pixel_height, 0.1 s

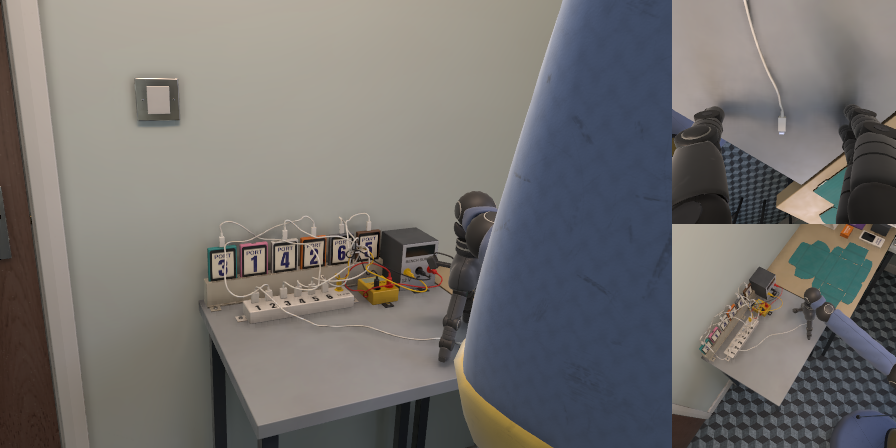R 280 574 1052, -1 100 -1, 51 1 86, 152, tips 0 -92 177, 15 90 178, -15 90 178. Base. Camera 602, 1 31 95, 100 -4 0

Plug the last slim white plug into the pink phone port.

R460332028500500500486t500512499i500488500m500489500
